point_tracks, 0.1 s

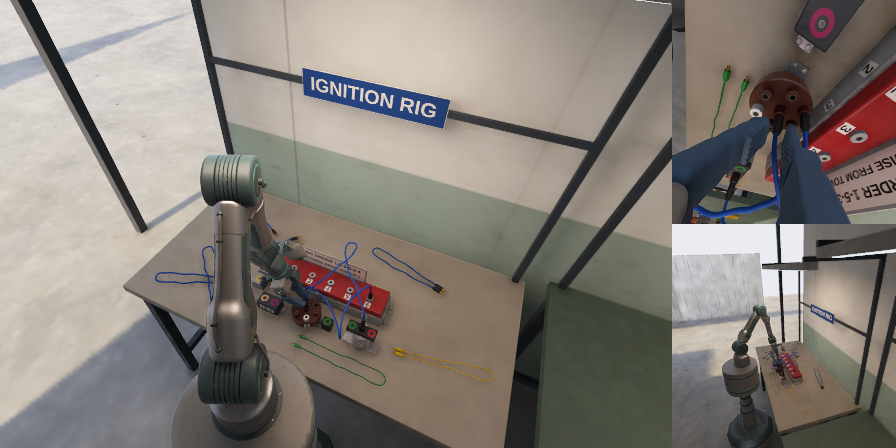R -112 245 1236, 41 66 63, 18 -74 65, 19. Base. Camera 1179, 2 -70 -71
0: (284.1, 275.5, 1.160)
1: (300.5, 300.8, 1.223)
2: (303.3, 290.7, 1.249)
base: (0.000, 0.000, 0.000)

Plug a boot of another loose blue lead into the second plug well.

0: (283.0, 266.9, 1.131)
1: (299.8, 293.6, 1.192)
2: (302.5, 283.5, 1.219)
